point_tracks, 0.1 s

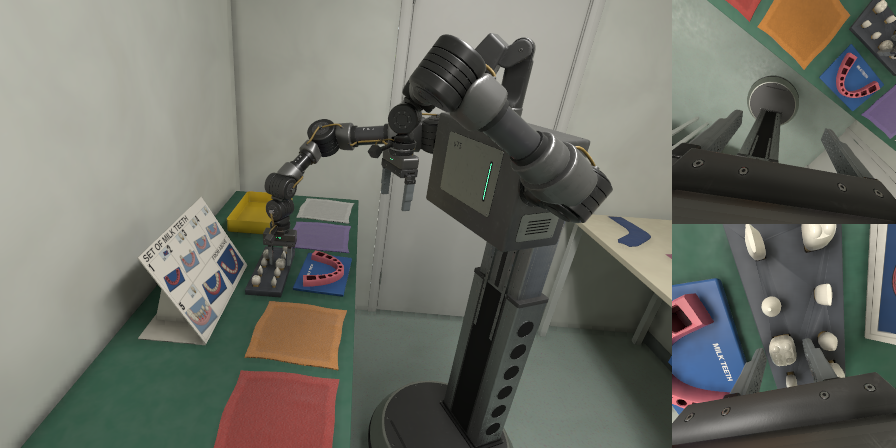R -200 133 1424, -6 90 43, -100 -8 3, 52. L 156 -70 1049, -5 90 43, -33 -42 85, 110. Base. Camera 1588, 6 -90 -43
0: (279.2, 230.2, 1.373)
1: (289.2, 260.9, 1.423)
2: (269.4, 259.3, 1.425)
10: (399.7, 152.1, 0.998)
11: (383.4, 188.1, 1.104)
12: (405.9, 206.0, 0.994)
base: (0.000, 0.000, 0.000)

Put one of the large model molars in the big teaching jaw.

0: (279.5, 231.8, 1.375)
1: (289.5, 262.4, 1.425)
2: (269.7, 260.8, 1.427)
